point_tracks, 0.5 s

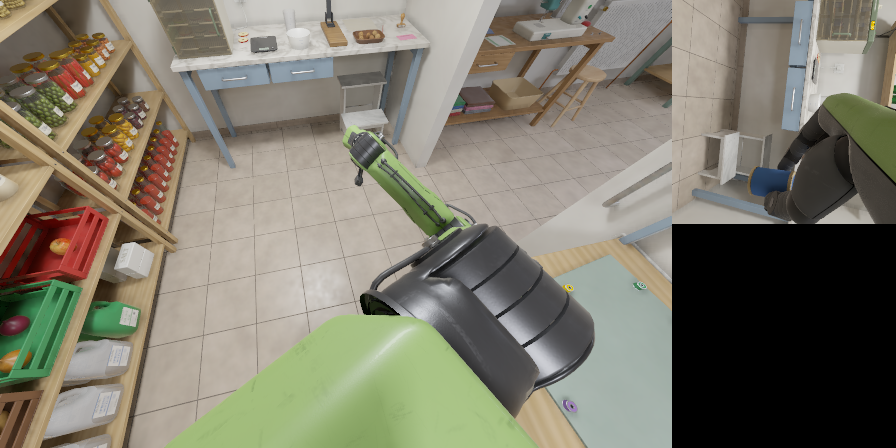R 96 -254 725, 54 -19 82, -74 -57 36, 10, tips 15 30 124, 15 65 125, 7 45 64, -10 42 57. Base. Camera 1487, 0 -53 -85
0: (346.0, 140.5, 0.627)
1: (368.2, 146.7, 0.720)
2: (360.8, 142.5, 0.731)
3: (0.015, 0.030, 0.124)
4: (0.015, 0.065, 0.125)
5: (0.007, 0.045, 0.064)
6: (-0.010, 0.042, 0.057)
base: (0.000, 0.000, 0.000)

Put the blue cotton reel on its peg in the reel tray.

0: (346.1, 140.7, 0.627)
1: (367.0, 146.2, 0.722)
2: (362.1, 143.4, 0.729)
3: (0.015, 0.037, 0.123)
4: (0.016, 0.058, 0.124)
base: (0.000, 0.000, -0.299)
